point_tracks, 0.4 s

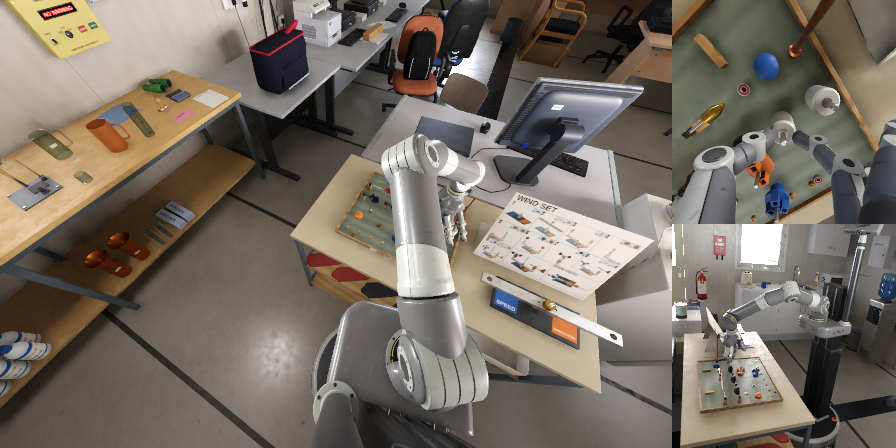R 451 -18 996, 2 57 82, 36 76 -54, 22, tips 0 -23 176, 30 125 157, 0 21 178, -30 122 159. Base. Camera 923, 0 -53 -85
0: (448.0, 201.1, 0.898)
1: (434.6, 215.3, 1.007)
2: (440.3, 222.4, 0.985)
3: (0.000, -0.023, 0.176)
4: (0.030, 0.125, 0.157)
5: (0.000, 0.021, 0.178)
6: (-0.030, 0.122, 0.159)
base: (0.000, 0.000, 0.000)

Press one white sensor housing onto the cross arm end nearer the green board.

0: (448.1, 201.0, 0.898)
1: (435.3, 216.0, 1.005)
2: (439.6, 221.5, 0.988)
3: (0.000, -0.019, 0.176)
5: (0.000, 0.017, 0.178)
6: (-0.030, 0.124, 0.157)
